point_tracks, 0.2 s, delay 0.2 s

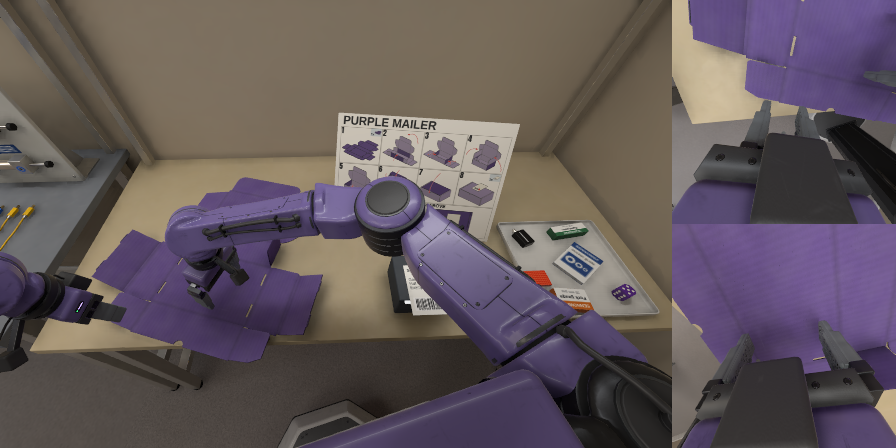R -264 137 660, -9 59 80, 35 -73 58, 94. L -446 170 559, 7 43 90, 97 17 -15, 37. Base. Head -16 52. Camera 644, 0 -62 -79
0: (205.9, 256.3, 0.564)
1: (204.7, 304.8, 0.627)
2: (233.8, 262.3, 0.693)
10: (45.9, 298.1, 0.452)
11: (118.3, 313.5, 0.555)
12: (93.4, 307.3, 0.564)
base: (0.000, 0.000, 0.000)
head: (-0.278, 0.908)

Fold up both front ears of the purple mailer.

0: (209.3, 269.4, 0.513)
1: (195.8, 310.6, 0.585)
2: (247.9, 282.0, 0.633)
10: (52.0, 279.8, 0.482)
11: (124.5, 305.5, 0.573)
12: (92.3, 297.6, 0.592)
head: (-0.275, 0.906)
